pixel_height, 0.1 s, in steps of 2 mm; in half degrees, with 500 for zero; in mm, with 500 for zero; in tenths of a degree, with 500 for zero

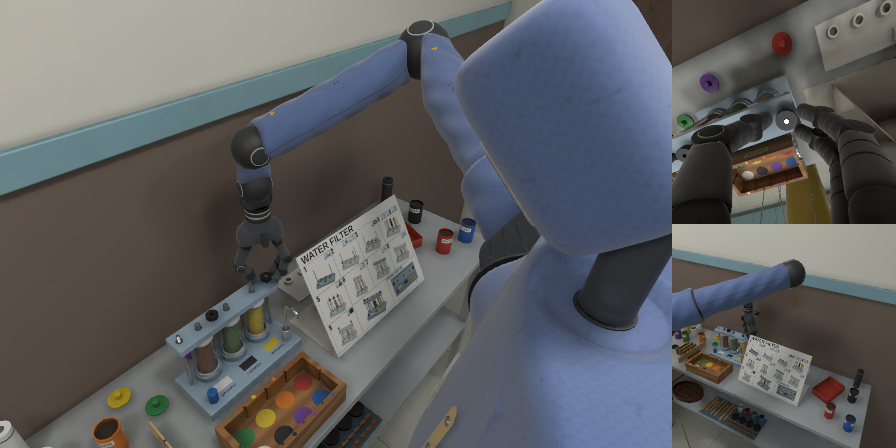R -171 758 833, 0 100 0, 91 0 41, 29, tips 0 -26 177, 15 25 178, -15 25 178. Base. Camera 1822, 1 58 81, 100 -2 0

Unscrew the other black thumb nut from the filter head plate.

R264272532500547500500t500500500i500500500m500500500 B500500500
